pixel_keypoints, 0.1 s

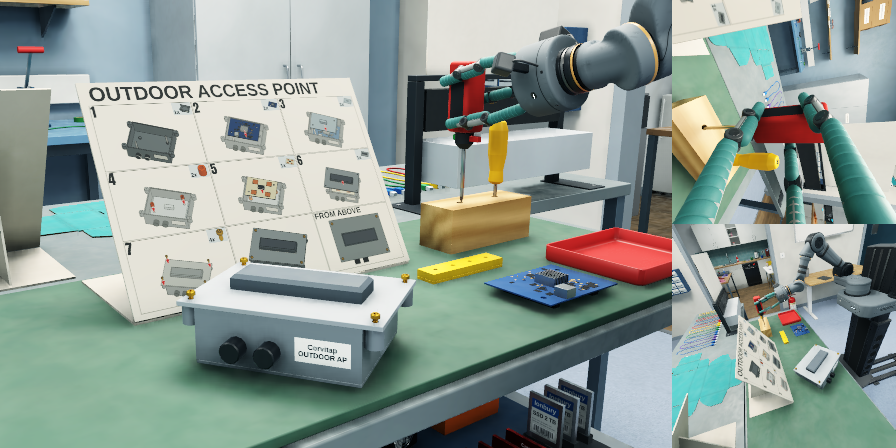R 193 -191 1090, -60 6 80, -52 -79 -33, 59. Camera 314, 1 -97 -24

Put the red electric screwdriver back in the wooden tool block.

R683317506631366503611314508
